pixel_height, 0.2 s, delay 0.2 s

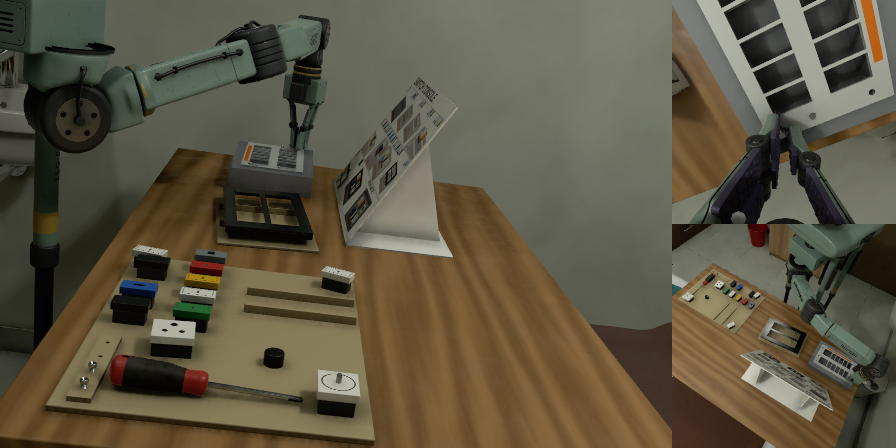R -33 386 1863, 0 100 0, -93 0 38, 7. Base. Camera 454, 4 29 96, 99 -14 0

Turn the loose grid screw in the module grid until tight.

R299140069500602500493 B500500500
